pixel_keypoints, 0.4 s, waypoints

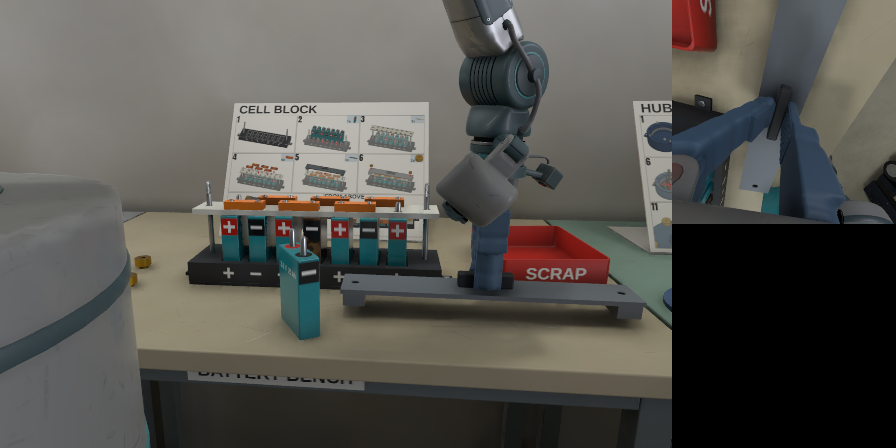R 193 70 645, 0 97 24, -11 24 -96, 13. Base. Camera 1079, -1 -97 -25

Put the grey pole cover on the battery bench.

R655462506648594496650602515 B500500500
